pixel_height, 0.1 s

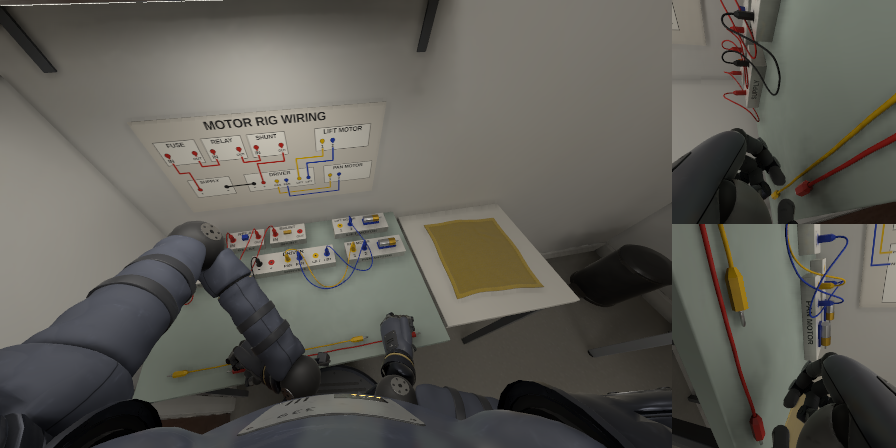R 187 642 146, 66 71 25, -35 0 94, 9, tips 17 30 106, 18 64 108, 6 44 74, -10 40 66, -21 39 59. L -226 643 64, -62 71 -35, 49 0 -87, 5, tips 17 -32 107, 18 -62 108, 6 -43 74, -10 -40 66, -21 -39 59. Base. Camera 677, 0 78 63, 100 0 0

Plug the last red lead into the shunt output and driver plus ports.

R405332029500501500501t500499500i500500500m500500500r500500500l501500500 L243369027500500500501t500501500i500500499m500500500r500500500l500500500 B500500500
